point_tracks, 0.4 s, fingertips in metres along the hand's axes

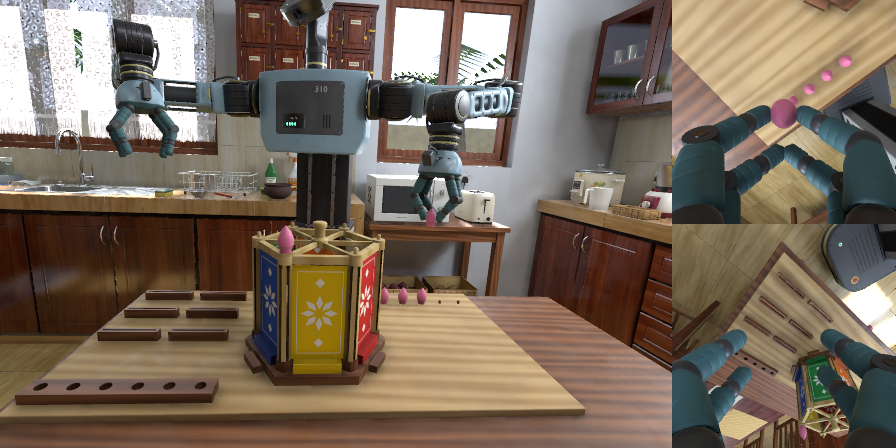R -396 -155 700, 8 99 8, 72 -11 69, 60, tips 19 -38 131, 19 38 131, -19 38 131, -19 -38 131. L 211 -20 718, -8 99 14, -81 -15 57, 17, tips 19 16 131, 19 -17 131, -19 -6 127, -19 7 127. Base. Camera 347, 4 -98 -20
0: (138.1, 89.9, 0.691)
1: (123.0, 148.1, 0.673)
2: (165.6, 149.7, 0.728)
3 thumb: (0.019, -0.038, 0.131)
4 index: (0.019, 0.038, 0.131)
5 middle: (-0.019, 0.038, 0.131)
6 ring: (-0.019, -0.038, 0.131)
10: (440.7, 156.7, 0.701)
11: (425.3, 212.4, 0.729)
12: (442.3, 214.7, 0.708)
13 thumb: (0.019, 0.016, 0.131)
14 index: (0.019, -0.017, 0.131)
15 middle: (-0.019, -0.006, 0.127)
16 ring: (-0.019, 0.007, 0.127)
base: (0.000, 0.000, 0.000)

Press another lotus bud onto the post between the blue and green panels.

0: (137.9, 90.0, 0.691)
1: (122.7, 148.2, 0.672)
2: (165.6, 149.8, 0.728)
3 thumb: (0.019, -0.039, 0.131)
4 index: (0.019, 0.039, 0.131)
5 middle: (-0.019, 0.039, 0.130)
6 ring: (-0.019, -0.039, 0.131)
10: (403.2, 132.1, 0.645)
11: (391.3, 193.9, 0.669)
12: (401.8, 195.1, 0.656)
13 thumb: (0.019, 0.007, 0.127)
14 index: (0.019, -0.001, 0.124)
15 middle: (-0.019, -0.001, 0.125)
16 ring: (-0.019, 0.001, 0.125)
